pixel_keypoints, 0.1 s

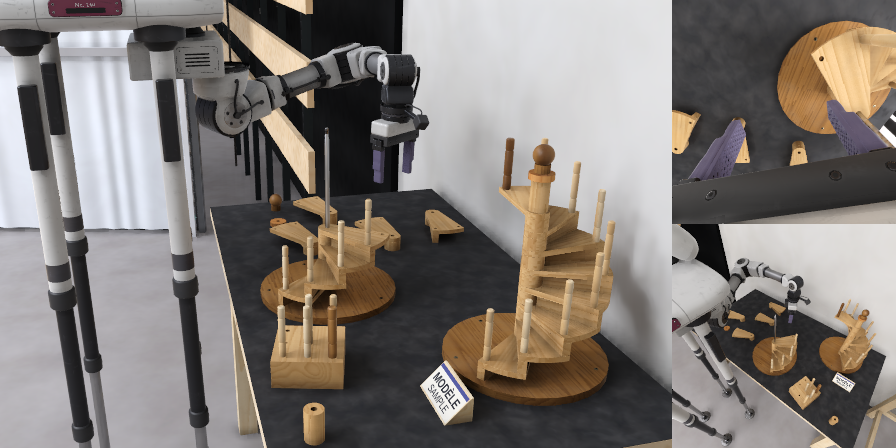R 126 -114 1587, -2 92 38, -69 27 -68, 88. Base. Camera 746, 0 -93 -36

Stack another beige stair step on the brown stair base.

R570350539582419536549432542 B500500500
